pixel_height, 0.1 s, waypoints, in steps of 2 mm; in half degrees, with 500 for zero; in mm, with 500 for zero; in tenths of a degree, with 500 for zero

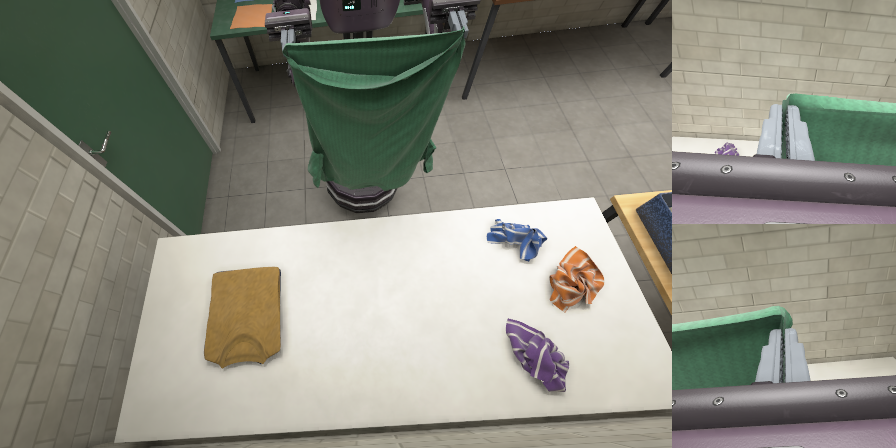R -159 486 724, 4 3 -100, -100 0 -4, 2. L 254 486 740, 4 4 -100, -100 0 -4, 4. Base. Camera 2014, -8 89 45, 100 9 0

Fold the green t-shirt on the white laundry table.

R287050764500500500498 L460032764500500500498 B480502500
